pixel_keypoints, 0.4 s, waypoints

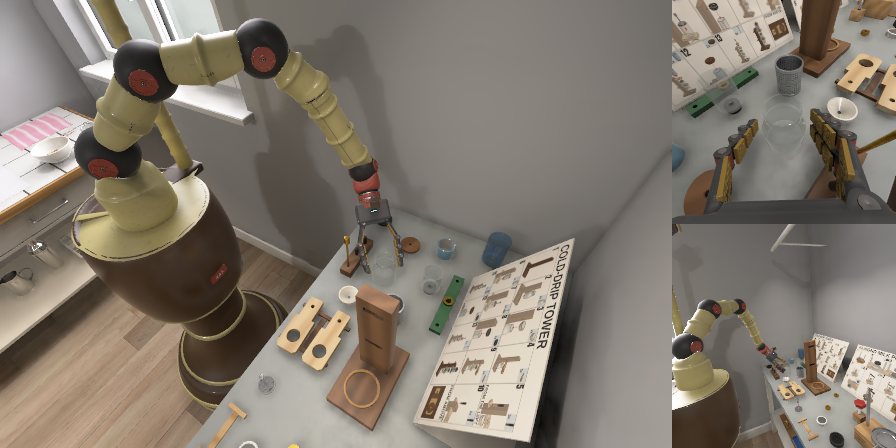R 133 113 949, 20 98 -7, -98 19 -6, 82. Base. Camera 838, -8 -67 -74

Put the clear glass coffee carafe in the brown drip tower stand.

R537503506562560506530569506 B500500500
